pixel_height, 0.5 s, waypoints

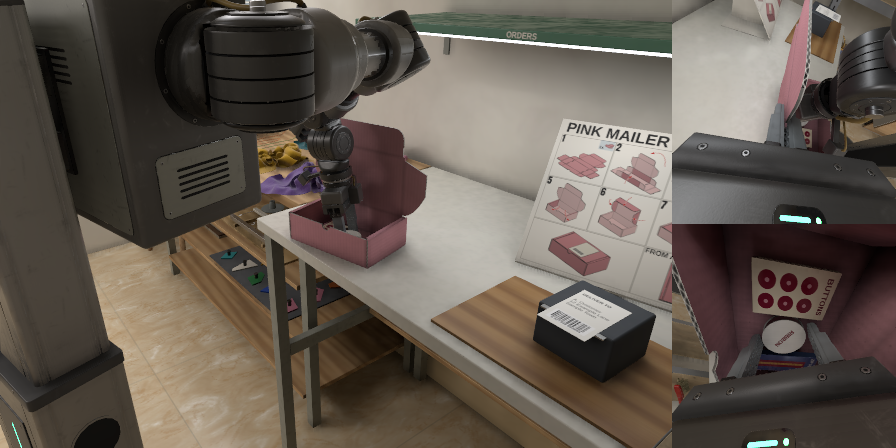R 18 507 1024, 17 98 -5, 31 0 95, 63. L 6 355 1130, 61 56 -55, -65 -3 -76, 3. Base. Camera 526, -1 42 91, 100 2 0

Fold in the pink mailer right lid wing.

R359204104509509518496 L340153171499500500502 B500500500
